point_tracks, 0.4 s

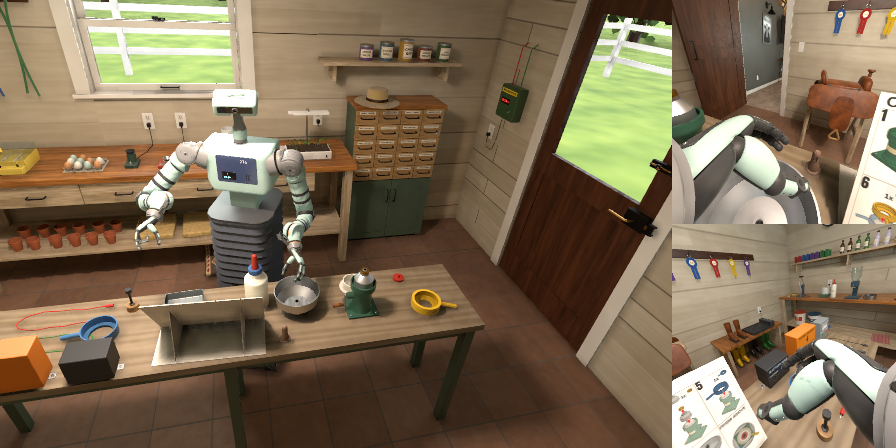R -726 82 1527, 39 90 -19, -83 26 -49, 37, tips 13 5 105, 13 73 106, 5 37 62. L -191 216 1629, -46 87 -18, -82 -34 45, 50, tips 13 -8 105, 18 -70 105, 4 -71 106. Base. Camera 1274, 5 -84 -54
0: (139.1, 216.4, 1.549)
1: (155.9, 242.1, 1.541)
2: (140.4, 246.2, 1.513)
3: (0.013, 0.005, 0.105)
4: (0.013, 0.073, 0.106)
5: (0.005, 0.037, 0.062)
10: (302.7, 249.6, 1.650)
11: (282.5, 271.8, 1.645)
12: (295.5, 278.6, 1.613)
13: (0.013, -0.008, 0.105)
14: (0.018, -0.070, 0.105)
15: (0.004, -0.071, 0.106)
base: (0.000, 0.000, 0.000)

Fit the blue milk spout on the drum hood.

0: (138.4, 216.3, 1.550)
1: (155.2, 242.0, 1.542)
2: (139.6, 246.1, 1.514)
3: (0.013, 0.006, 0.105)
10: (301.9, 249.1, 1.650)
11: (281.8, 271.4, 1.645)
12: (294.8, 278.1, 1.613)
base: (0.008, -0.082, 0.187)
